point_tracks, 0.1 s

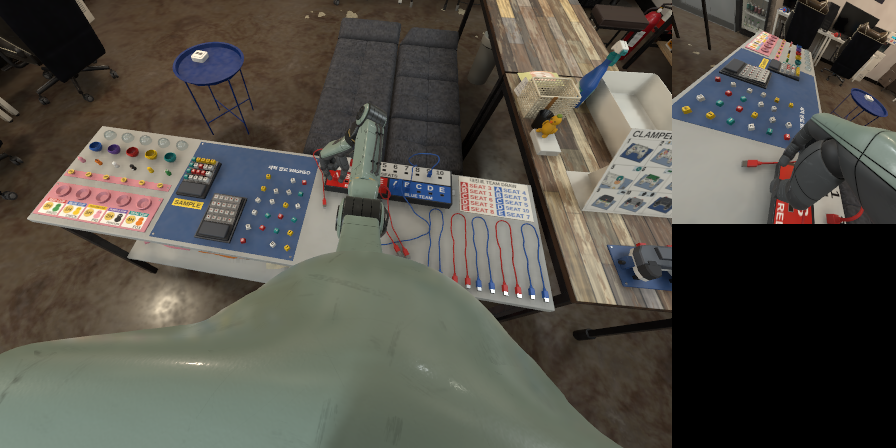R -3 -168 968, 7 67 74, -89 -29 34, 11, tips 20 35 148, 21 78 150, 8 52 89, -13 48 79. Base. Camera 891, 0 -47 -88
0: (331.8, 147.1, 0.879)
1: (338.1, 177.3, 0.963)
2: (330.4, 175.3, 0.974)
3: (0.020, 0.035, 0.148)
4: (0.021, 0.078, 0.150)
5: (0.008, 0.052, 0.089)
6: (-0.013, 0.048, 0.079)
base: (0.000, 0.000, 0.000)

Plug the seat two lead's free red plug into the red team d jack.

0: (325.0, 152.1, 0.887)
1: (331.2, 179.7, 0.980)
2: (323.0, 178.3, 0.985)
4: (0.021, 0.077, 0.150)
6: (-0.013, 0.049, 0.079)
